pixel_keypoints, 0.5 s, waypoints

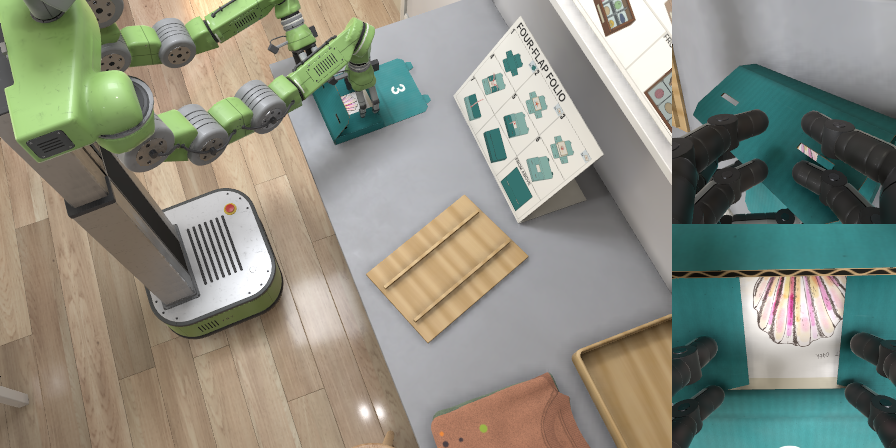R 72 -354 1799, 8 41 91, -36 -84 41, 84, tips 19 -50 147, 18 50 147, -18 50 147, -18 -50 147. L -53 -395 1755, 38 85 37, -29 -26 92, 20, tips 18 18 146, 18 -18 147, -18 -18 146, -18 14 146. Base. Camera 1538, -7 -40 -91

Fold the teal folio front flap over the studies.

R523274502532336502517290503i500501500m500500500r500501501 L465248519479309519483310515t500500500i500500499m500500500r500506501 B500500500
